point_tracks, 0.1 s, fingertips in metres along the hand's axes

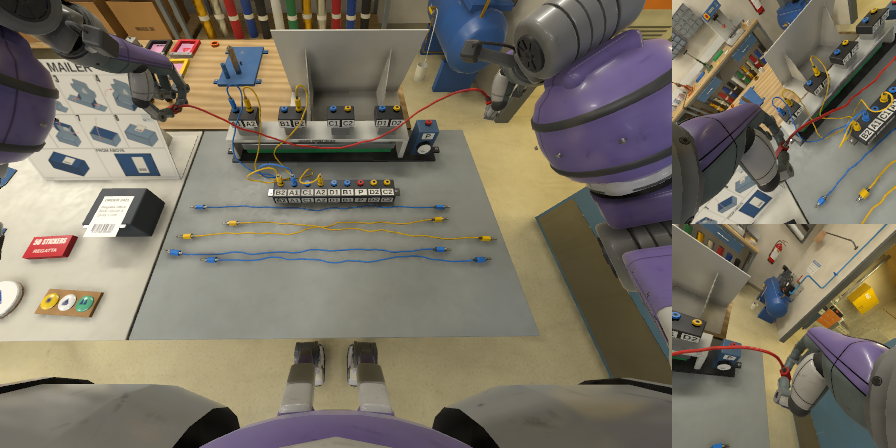R 299 -221 433, 16 37 92, 45 -85 26, 3, tips 18 35 106, 18 59 108, 7 45 62, -10 44 56. L -308 -206 427, -11 54 84, -21 81 -55, 1, tips 18 -37 105, 20 -59 107, 6 -45 63, -10 -43 56. Base. Head 0 63. Camera 560, 0 -45 -89
0: (528.6, 39.5, 0.323)
1: (487.9, 113.1, 0.430)
2: (491.1, 104.7, 0.436)
3 thumb: (0.018, 0.035, 0.106)
4 index: (0.018, 0.059, 0.108)
5 middle: (0.007, 0.045, 0.062)
6 ring: (-0.010, 0.044, 0.056)
10: (132.9, 37.7, 0.327)
11: (170.0, 118.0, 0.421)
12: (176.5, 112.1, 0.433)
13 thumb: (0.018, -0.037, 0.105)
14 index: (0.020, -0.059, 0.107)
15 middle: (0.006, -0.045, 0.063)
16 ring: (-0.010, -0.043, 0.056)
base: (0.000, 0.000, 0.000)
head: (0.001, 1.100)

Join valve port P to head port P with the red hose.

0: (516.1, 30.2, 0.350)
1: (470.7, 97.6, 0.463)
2: (474.6, 91.0, 0.467)
3 thumb: (0.019, 0.045, 0.101)
4 index: (0.020, 0.050, 0.103)
10: (154.0, 29.7, 0.353)
11: (193.8, 108.3, 0.446)
12: (199.8, 103.1, 0.457)
13 thumb: (0.019, -0.048, 0.099)
14 index: (0.021, -0.048, 0.101)
head: (0.003, 1.097)
